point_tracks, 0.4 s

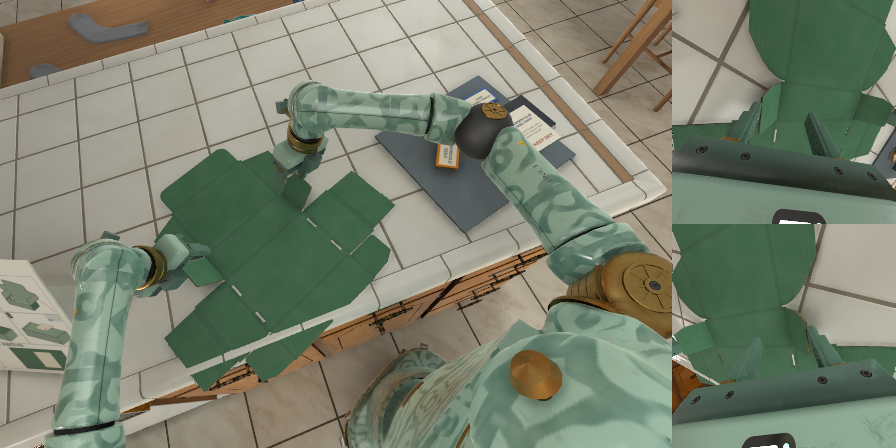R -100 -99 768, -30 50 81, 65 -52 55, 62. L -288 79 695, 17 7 98, 70 -71 -7, 62. Base. Camera 1648, -5 -42 -91
0: (301.9, 141.0, 0.670)
1: (276.1, 186.9, 0.745)
2: (303.0, 170.3, 0.790)
10: (150.1, 265.4, 0.577)
11: (205.2, 247.8, 0.692)
12: (178.1, 276.5, 0.698)
base: (0.000, 0.000, 0.000)

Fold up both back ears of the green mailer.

0: (315.4, 131.0, 0.657)
1: (282.1, 175.9, 0.724)
2: (303.9, 163.3, 0.770)
10: (134.7, 279.8, 0.550)
11: (192.7, 251.7, 0.661)
12: (170.2, 276.0, 0.675)
